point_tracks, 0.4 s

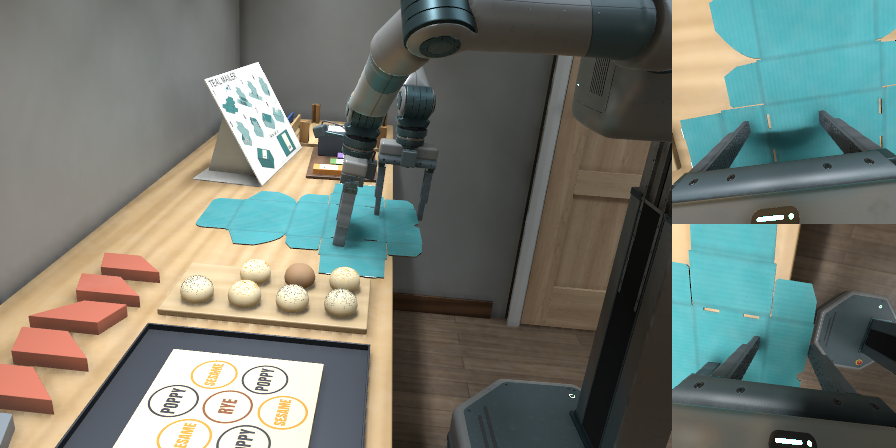R 147 -29 1367, -11 92 38, 99 12 -1, 90. L 11 7 1249, -19 91 38, 6 -37 93, 128. Base. Camera 489, 5 -93 -37
0: (405.4, 161.9, 1.322)
1: (374.3, 208.0, 1.368)
2: (420.7, 213.6, 1.367)
10: (351.4, 174.0, 1.204)
11: (341.7, 214.1, 1.317)
12: (338.3, 240.1, 1.180)
base: (0.000, 0.000, 0.000)

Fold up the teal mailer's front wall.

0: (402.9, 159.4, 1.320)
1: (371.9, 205.6, 1.366)
2: (418.4, 211.2, 1.365)
10: (351.2, 180.3, 1.209)
11: (341.4, 219.6, 1.322)
12: (338.0, 246.2, 1.185)
